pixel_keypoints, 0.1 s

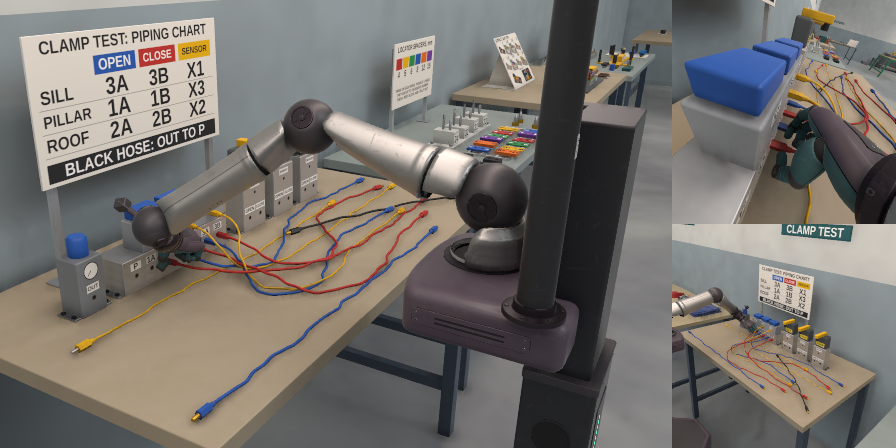R -358 83 1502, -30 68 67, 51 -48 72, 12, tips 17 28 106, 17 66 108, 6 44 76, -10 41 65, -21 39 59. Base. Camera 671, 2 -93 -37

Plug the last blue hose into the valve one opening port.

R358489474344555474355540477t500501500i500500500m500500499r500500501l500500500 B500500500
